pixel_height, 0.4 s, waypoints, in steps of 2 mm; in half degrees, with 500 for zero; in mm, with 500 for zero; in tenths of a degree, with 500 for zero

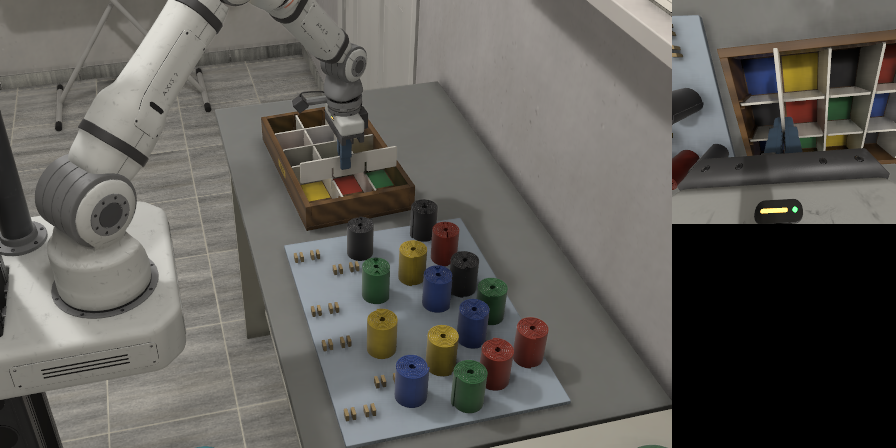R 7 929 1443, 0 100 0, -30 0 95, 3. Base. Camera 1804, -1 60 80, 100 1 0

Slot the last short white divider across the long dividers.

R343168428500500500497
